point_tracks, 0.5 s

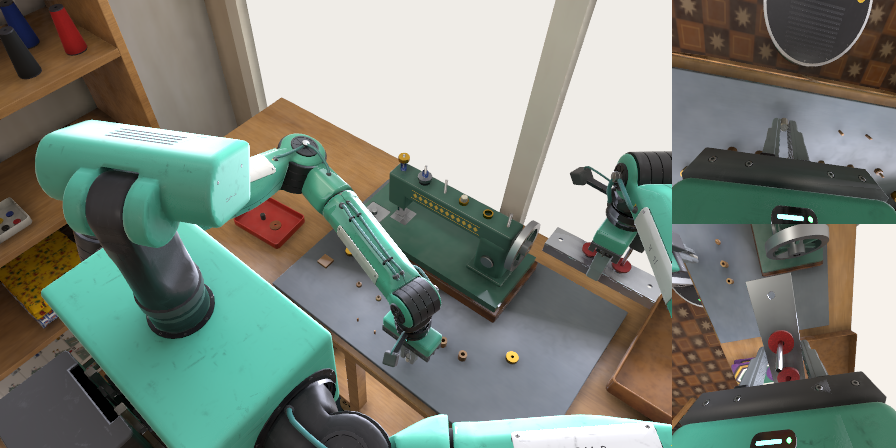R 460 66 900, 6 64 76, 67 -60 45, 48. L 154 275 1097, 6 64 76, -74 -48 46, 11. Base. Camera 1068, -6 -64 -76
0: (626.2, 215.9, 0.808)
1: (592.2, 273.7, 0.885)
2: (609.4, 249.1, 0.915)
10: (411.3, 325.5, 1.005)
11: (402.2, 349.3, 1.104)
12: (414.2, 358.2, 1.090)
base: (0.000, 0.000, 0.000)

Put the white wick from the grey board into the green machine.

0: (626.1, 215.5, 0.808)
1: (593.6, 271.6, 0.886)
2: (608.3, 250.6, 0.912)
10: (419.6, 294.9, 0.949)
11: (411.5, 324.4, 1.045)
12: (419.6, 330.2, 1.036)
